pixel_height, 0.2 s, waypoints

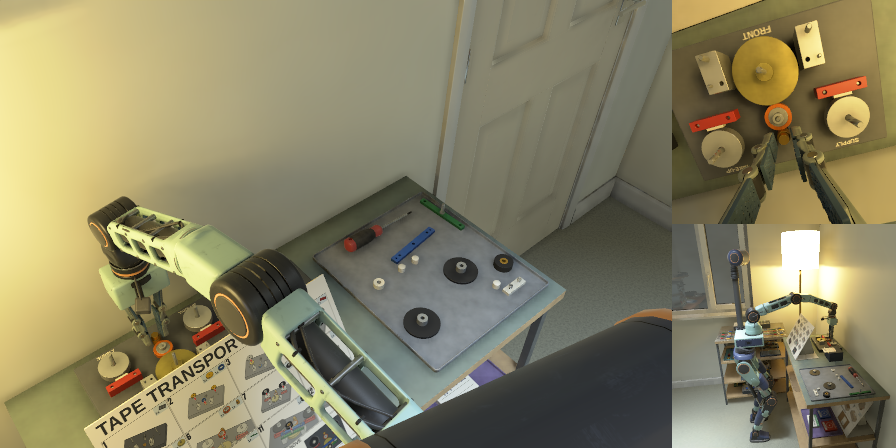R -345 974 719, 0 100 0, -78 0 -63, 22. Base. Camera 1056, 0 70 72, 100 0 0

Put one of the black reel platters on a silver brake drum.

R154323099500500500510 B500500500
